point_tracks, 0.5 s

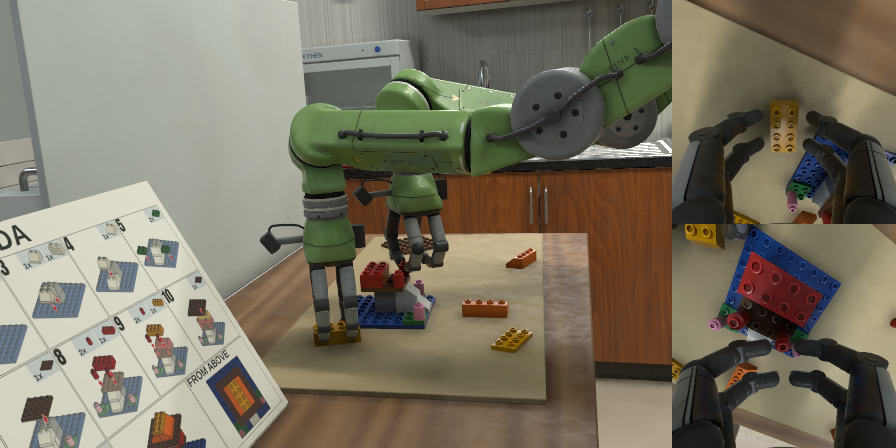R 123 69 1099, 7 98 20, -26 -17 95, 21, tips 19 -19 130, 18 18 130, -18 12 128, -18 -13 128. L 0 136 993, 8 98 20, -9 -19 98, 46, tips 18 31 146, 18 -30 146, -18 -31 146, -18 31 146. Base. Camera 366, -8 -98 -20
0: (411.7, 190.6, 1.075)
1: (420.8, 271.7, 1.079)
2: (410.7, 265.3, 1.118)
3: (0.019, -0.019, 0.130)
4: (0.018, 0.018, 0.130)
5: (-0.018, 0.012, 0.128)
6: (-0.018, -0.013, 0.128)
10: (327.3, 236.8, 0.969)
11: (332.7, 314.1, 1.025)
12: (336.8, 329.8, 0.961)
13: (0.018, 0.031, 0.146)
14: (0.018, -0.030, 0.146)
15: (-0.018, -0.031, 0.146)
16: (-0.018, 0.031, 0.146)
base: (0.000, 0.000, 0.000)

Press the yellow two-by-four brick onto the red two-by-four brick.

0: (411.4, 190.2, 1.074)
1: (422.3, 272.4, 1.072)
2: (409.1, 264.0, 1.124)
3: (0.019, -0.025, 0.131)
4: (0.018, 0.025, 0.131)
5: (-0.018, 0.025, 0.131)
6: (-0.018, -0.025, 0.131)
10: (327.7, 238.9, 0.969)
11: (332.9, 315.9, 1.026)
12: (337.2, 332.3, 0.959)
13: (0.018, 0.031, 0.147)
14: (0.018, -0.031, 0.147)
15: (-0.018, -0.032, 0.147)
16: (-0.018, 0.031, 0.147)
